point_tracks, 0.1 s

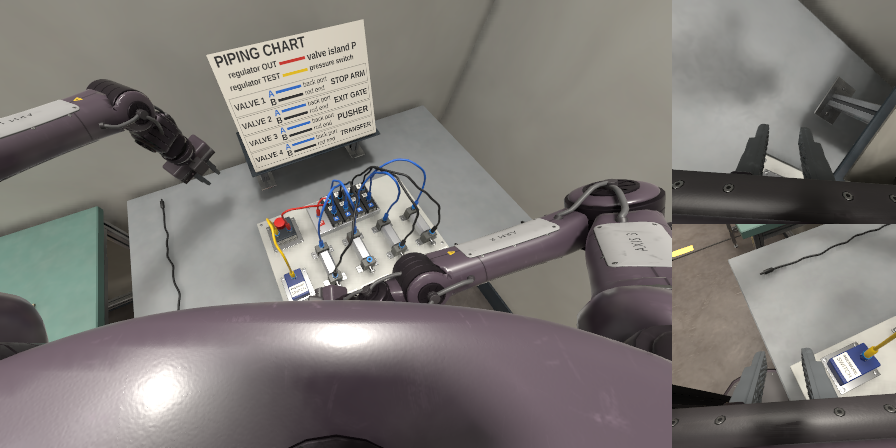R -75 212 513, -71 37 60, -6 -88 48, 35. L -365 -140 702, 5 24 97, 58 -79 17, 30. Base. Head 0 62. Camera 1565, 0 -47 -88
0: (340.8, 314.7, 0.441)
1: (299.6, 337.2, 0.500)
2: (299.9, 309.2, 0.526)
10: (182.4, 153.3, 0.586)
11: (215.3, 168.2, 0.707)
12: (203.7, 181.4, 0.698)
base: (0.000, 0.000, 0.000)
head: (0.001, 1.081)

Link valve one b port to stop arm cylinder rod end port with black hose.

0: (317.6, 306.1, 0.437)
1: (279.6, 332.2, 0.493)
2: (279.5, 304.2, 0.520)
10: (170.3, 160.9, 0.594)
11: (202.4, 171.2, 0.716)
12: (188.8, 183.9, 0.708)
head: (-0.001, 1.082)
